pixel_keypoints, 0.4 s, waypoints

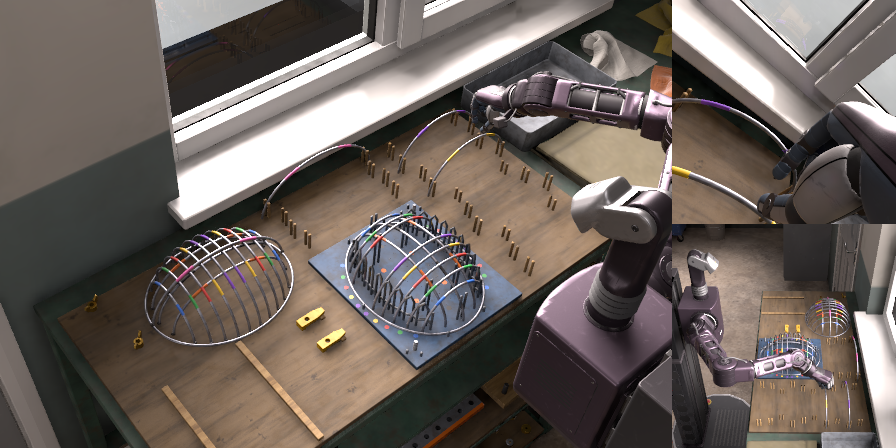R 292 -204 1737, -13 55 82, -52 -74 42, 6, tips 12 26 105, 13 53 105, 6 36 63, -8 34 55, -18 33 50. Base. Camera 1269, 3 -68 -73

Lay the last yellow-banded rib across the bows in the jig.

R655310516642374516636363514t500499500i500500500m499500500r500500500l500500500 B500500500
